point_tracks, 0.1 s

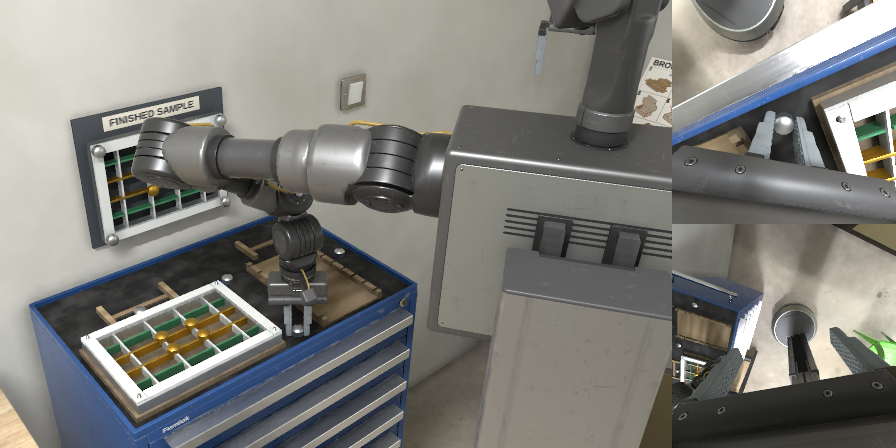R 427 -274 1237, -3 87 49, 96 15 -22, 110. L -75 205 1349, -3 87 49, -100 1 -6, 24. Base. Camera 850, 3 -87 -49
0: (585.5, 2.4, 1.178)
1: (534.8, 67.3, 1.251)
2: (609.8, 74.7, 1.223)
10: (296.7, 276.2, 1.291)
11: (285.6, 327.3, 1.348)
12: (308.0, 327.0, 1.351)
base: (0.000, 0.000, 0.000)

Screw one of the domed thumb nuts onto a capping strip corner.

10: (295.0, 266.5, 1.278)
11: (289.9, 318.5, 1.336)
12: (300.4, 318.2, 1.337)
